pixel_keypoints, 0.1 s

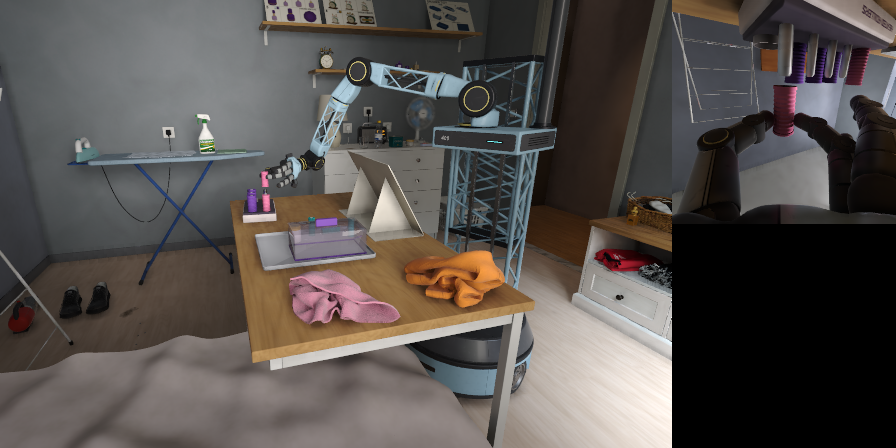R -307 -217 1704, -72 35 -60, 68 21 -70, 24, tips 0 -25 175, 30 95 177, 0 23 178, -30 94 176. Base. Camera 1223, 0 -95 -30

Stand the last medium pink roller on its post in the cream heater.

R452417501429426498433427504t500512496i500500500m500480493r500500500 B500500500
